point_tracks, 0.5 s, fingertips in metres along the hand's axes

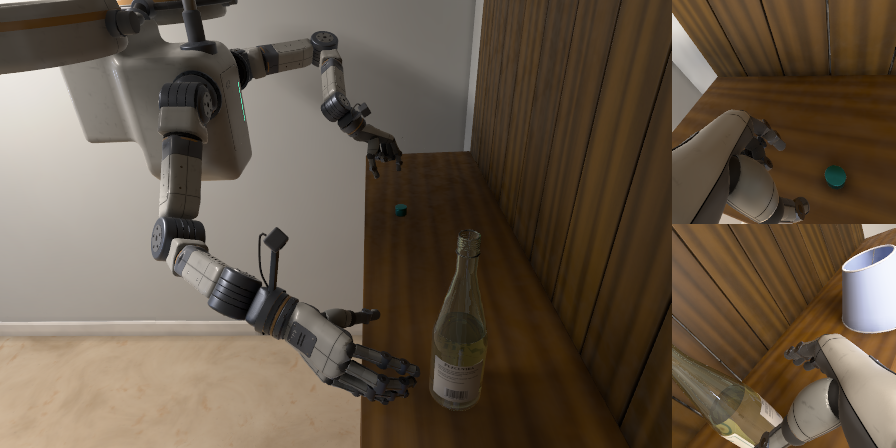R 73 160 594, 89 16 42, 31 46 -83, 96, tips 15 -12 123, 21 106 124, 4 107 125, -13 107 122, -28 104 102. L 141 -148 1204, 24 95 21, -85 31 -43, 40, tips 15 -9 124, 15 -84 125, 7 -44 74, -10 -40 66, -22 -39 59. Camera 599, -7 -86 -50
0: (307.2, 337.2, 0.543)
1: (372.2, 314.4, 0.642)
2: (408.0, 373.1, 0.546)
3 thumb: (0.015, -0.012, 0.123)
4 index: (0.021, 0.106, 0.124)
5 middle: (0.004, 0.107, 0.125)
6 ring: (-0.013, 0.107, 0.122)
7 little: (-0.028, 0.104, 0.102)
10: (376.9, 125.6, 1.179)
11: (377.7, 171.8, 1.191)
12: (395.0, 166.2, 1.217)
13 thumb: (0.015, -0.009, 0.124)
14 index: (0.015, -0.084, 0.125)
15 middle: (0.007, -0.044, 0.074)
16 ring: (-0.010, -0.040, 0.066)
17 little: (-0.022, -0.039, 0.059)

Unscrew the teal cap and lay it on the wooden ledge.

done
